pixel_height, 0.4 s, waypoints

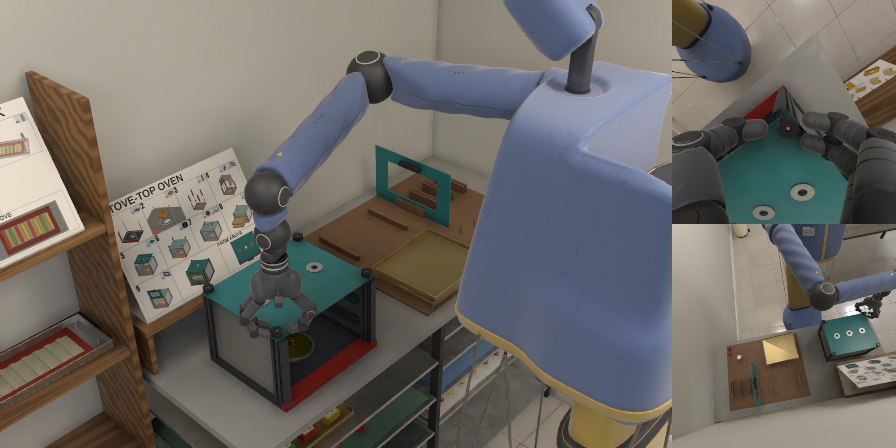R -153 1216 1466, 0 100 0, -100 0 -8, 39, tips 0 -31 159, 15 30 159, -15 32 160. Base. Camera 1440, -1 54 84, 100 2 0

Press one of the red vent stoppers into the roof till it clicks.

R278331224500500500499t500500501i500500502m500498500 B500500500
